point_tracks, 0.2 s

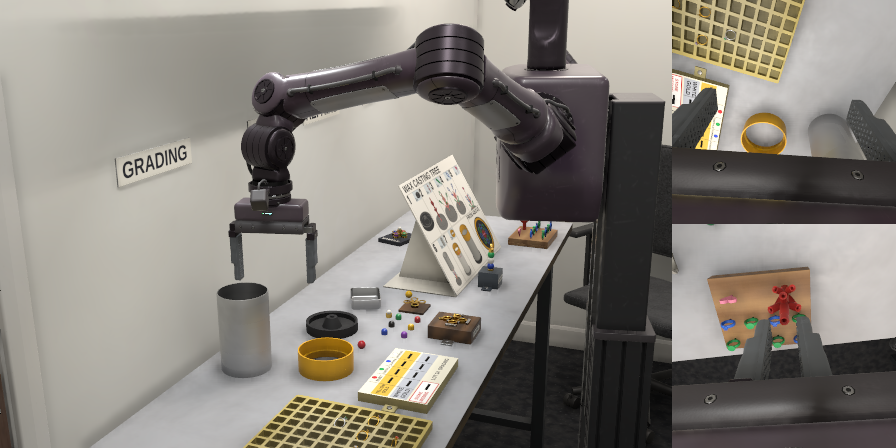R 563 -108 2353, 2 96 26, 45 -24 86, 20. L -99 80 1288, 3 96 27, -98 -3 20, 110. Base. Camera 696, -2 -96 -27
0: (526.6, 146.5, 2.321)
1: (523.1, 188.0, 2.335)
2: (526.5, 185.2, 2.370)
10: (270.2, 200.4, 1.256)
11: (235.7, 270.6, 1.301)
12: (312.9, 273.8, 1.275)
base: (0.000, 0.000, 0.000)

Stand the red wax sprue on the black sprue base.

0: (527.1, 150.6, 2.323)
1: (523.6, 192.0, 2.338)
2: (526.8, 189.1, 2.373)
10: (270.0, 200.4, 1.256)
11: (235.5, 270.6, 1.302)
12: (312.7, 273.8, 1.275)
